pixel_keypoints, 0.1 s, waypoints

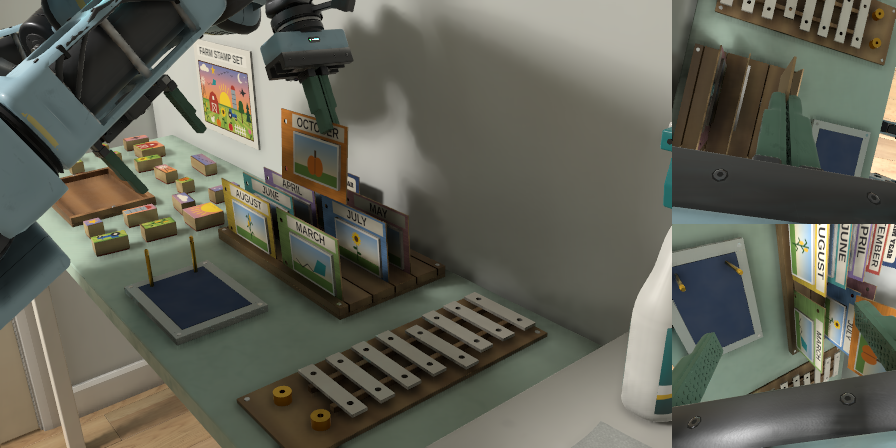R -232 -96 1000, 53 68 51, 59 -73 35, 110. L -11 -134 957, 29 95 -7, -79 20 -58, 1. Base. Camera 1278, -5 -92 -39

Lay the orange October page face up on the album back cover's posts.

R273295500300445500363347500 L453215560461331543470335542 B500500500
